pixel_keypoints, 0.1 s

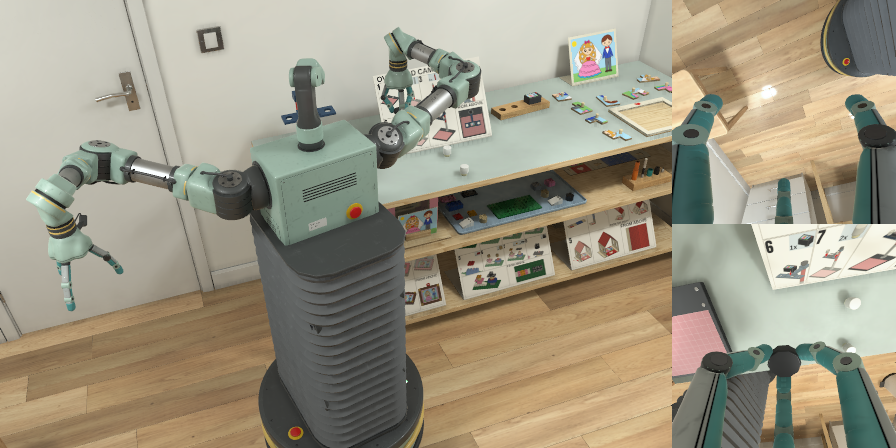R 215 -388 2167, 8 80 59, 92 17 -36, 30, tips 0 -23 146, 21 12 146, -20 11 146. L -599 136 1515, 7 80 59, 89 -32 33, 142, tips 0 82 147, 71 -41 147, -71 -41 147. Base. Camera 1216, -7 -80 -59

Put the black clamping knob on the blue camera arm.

R541267492537319488548317496t500524488i471483481m529484481 L233525500283566500214602500 B500500500
